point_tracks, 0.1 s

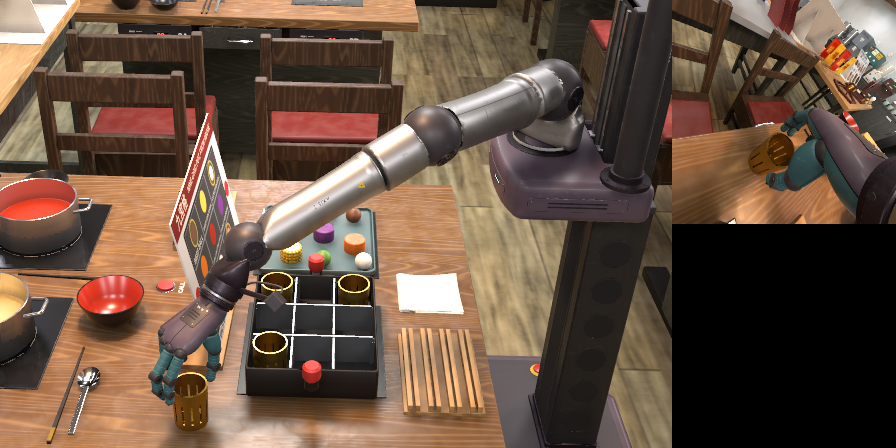R -230 252 1431, -12 88 46, -70 25 -67, 70, tips 15 4 124, 23 89 125, 7 89 125, -10 40 66, -22 39 59. Base. Camera 1060, 3 -84 -54
0: (191.9, 319.7, 1.376)
1: (210.9, 373.1, 1.461)
2: (164.6, 394.2, 1.401)
3: (0.015, 0.004, 0.124)
4: (0.023, 0.089, 0.125)
5: (0.007, 0.089, 0.125)
6: (-0.010, 0.040, 0.066)
7: (-0.022, 0.039, 0.059)
base: (0.000, 0.000, 0.000)

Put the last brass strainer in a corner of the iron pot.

0: (191.8, 320.2, 1.376)
1: (209.2, 374.3, 1.459)
2: (166.0, 394.0, 1.403)
3: (0.015, 0.010, 0.124)
4: (0.023, 0.083, 0.125)
5: (0.007, 0.084, 0.125)
7: (-0.021, 0.039, 0.059)
